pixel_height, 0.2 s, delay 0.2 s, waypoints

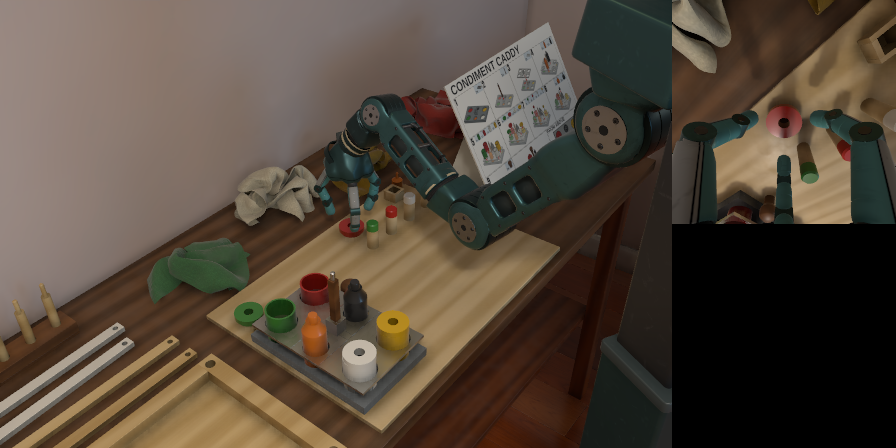R -10 829 1184, 0 100 0, 93 0 -38, 70, tips 0 -43 153, 37 22 152, -37 22 153. Base. Camera 887, -3 59 81, 100 5 0

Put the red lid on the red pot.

R350216047501500500501i501500500m500500500 B500500500
